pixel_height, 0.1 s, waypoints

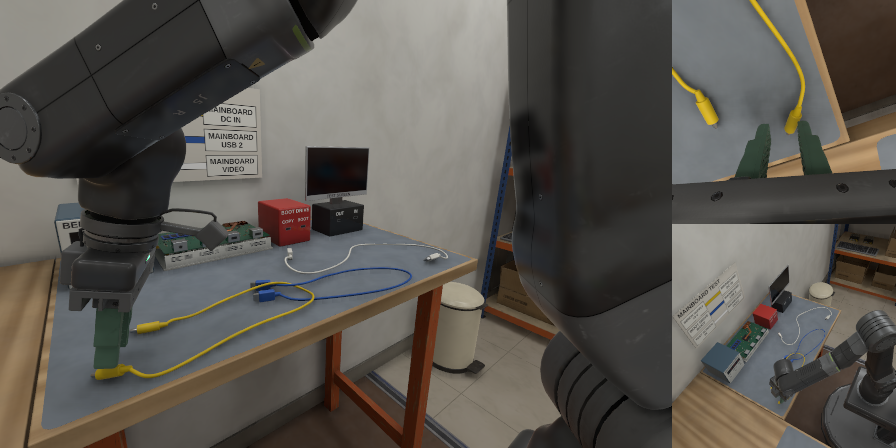R -240 228 298, -19 98 -6, 33 0 -94, 26. Base. Camera 263, 1 26 97, 100 -3 0

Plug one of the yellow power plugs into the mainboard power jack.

R131311052499492500500 B500500500
